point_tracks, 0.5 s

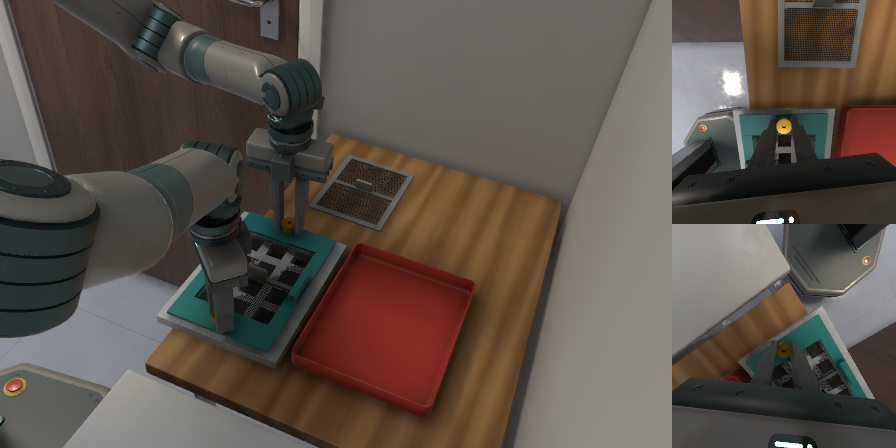R -167 132 917, -7 75 66, -42 -62 66, 25. L -80 -2 1075, -6 75 66, 96 22 -16, 25. Base. Camera 1515, 6 -75 -66
0: (215.0, 254.9, 0.837)
1: (224.7, 325.1, 0.902)
2: (215.5, 302.8, 0.932)
10: (289.0, 165.1, 0.996)
11: (300.7, 225.0, 1.071)
12: (275.6, 219.1, 1.079)
base: (0.000, 0.000, 0.000)

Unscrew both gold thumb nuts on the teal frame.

0: (215.1, 254.8, 0.838)
1: (228.5, 320.9, 0.908)
2: (211.6, 307.0, 0.925)
10: (289.1, 165.4, 0.996)
11: (298.4, 221.8, 1.078)
12: (277.8, 222.7, 1.073)
